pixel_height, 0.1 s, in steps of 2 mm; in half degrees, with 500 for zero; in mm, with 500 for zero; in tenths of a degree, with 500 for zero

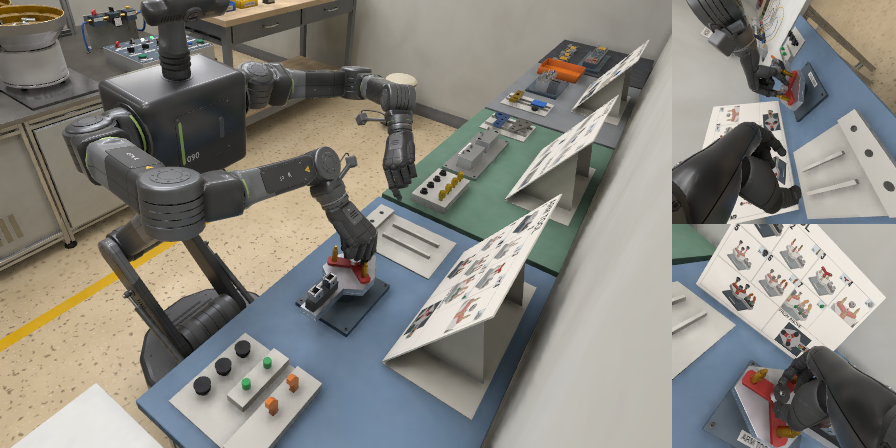R 92 659 702, 0 100 0, 82 0 -57, 10, tips 11 29 124, 17 65 125, 6 43 69, -10 40 61, -21 40 55. L 210 609 904, 39 91 -15, 36 0 93, 29, tips 15 -16 125, 15 -77 125, 7 -43 74, -10 -40 66, -22 -39 59. Base. Camera 1613, 5 63 78, 100 -7 0

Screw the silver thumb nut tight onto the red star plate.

R355256477500537500490t509535484i504466484m500500497r500500498l500500498 L401188502500500500501t500500500i500500499m500499500r500501500l500500500 B500500500
